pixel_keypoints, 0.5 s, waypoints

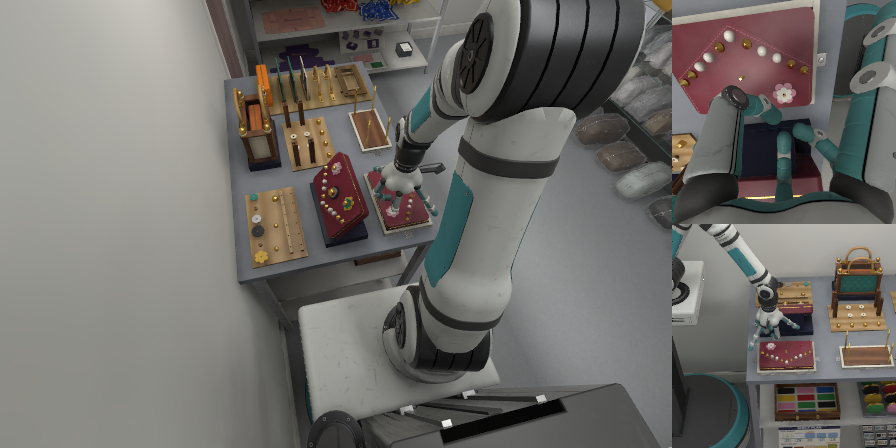R 171 -73 860, 0 49 87, -73 59 -34, 21, tips 0 -18 131, 112 -37 130, 11 15 131, -11 16 132, -109 -35 133. Base. Head -12 60. Camera 825, 0 -50 -87

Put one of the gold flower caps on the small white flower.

R554374368549419385543432384t500500502i501500499m499499501r500499501l497499498 B500500500
